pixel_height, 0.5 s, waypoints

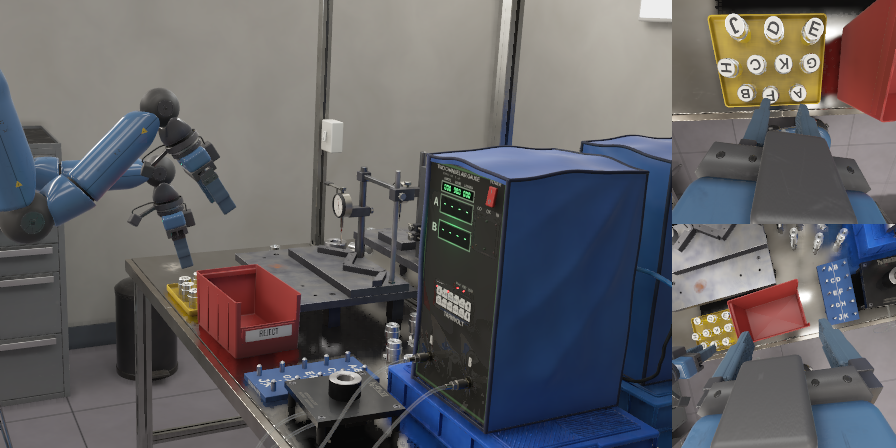R -218 384 1697, 50 84 21, 38 0 -92, 94. L -335 593 1967, 26 96 7, 24 0 -97, 39. Base. Camera 707, 1 24 97, 100 -4 0

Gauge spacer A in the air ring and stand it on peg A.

R220199324500500500500 L193266104501504496500
